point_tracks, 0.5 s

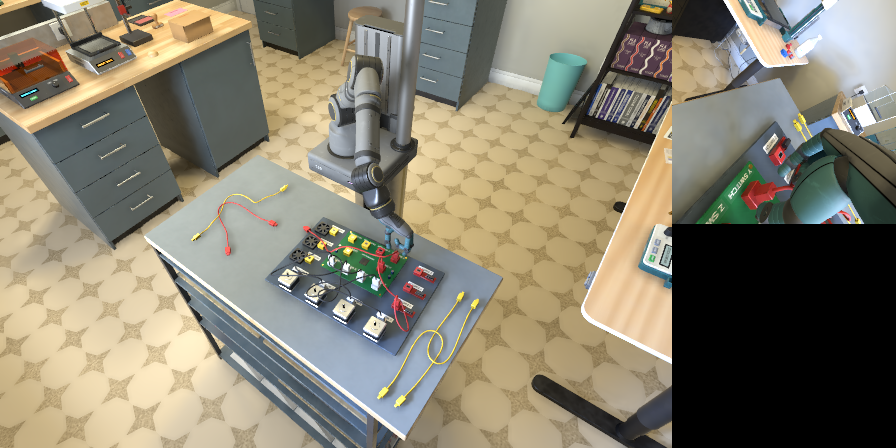R 162 66 1076, -5 78 62, 84 38 -40, 21, tips 13 17 104, 13 62 105, 5 37 66. Base. Camera 1758, -5 -68 -73
0: (403.3, 211.9, 1.001)
1: (389.3, 244.8, 1.084)
2: (402.9, 251.0, 1.068)
3: (0.013, 0.017, 0.104)
4: (0.013, 0.062, 0.105)
5: (0.005, 0.037, 0.066)
base: (0.000, 0.000, 0.000)

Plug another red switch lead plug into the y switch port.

0: (388.0, 185.5, 0.975)
1: (373.8, 219.6, 1.062)
2: (388.5, 224.3, 1.052)
3: (0.013, 0.016, 0.104)
4: (0.012, 0.062, 0.105)
5: (0.005, 0.036, 0.062)
